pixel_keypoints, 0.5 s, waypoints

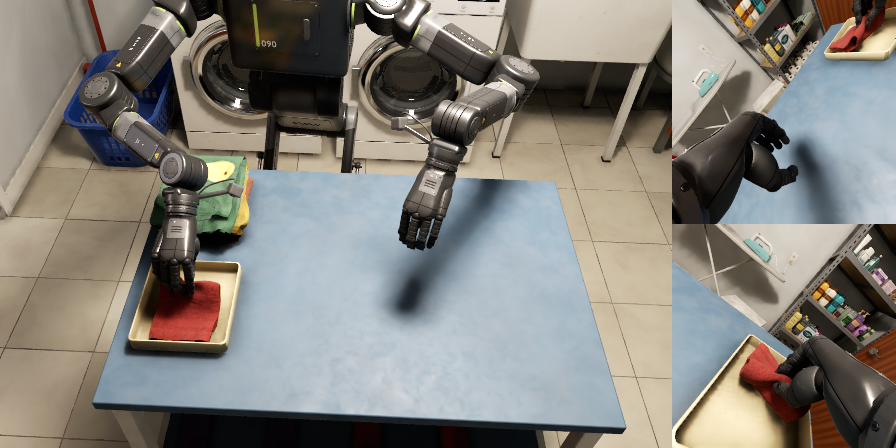R -285 121 1201, -3 87 48, -3 48 -88, 3, tips 15 33 125, 22 53 126, 3 50 127, -13 48 122, -27 48 109. L 150 14 1199, -2 69 73, 47 -64 61, 35, tips 15 -22 124, 21 -72 125, 4 -72 125, -13 -73 121, -27 -75 109. Base. Camera 1034, 2 -69 -73

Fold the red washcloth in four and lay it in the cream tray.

R351504530358579527356587531t507548472i496470484m503484490r501500499l500501500 L584441500t500499500i500500500m500500500r500500500l500500500 B500500500
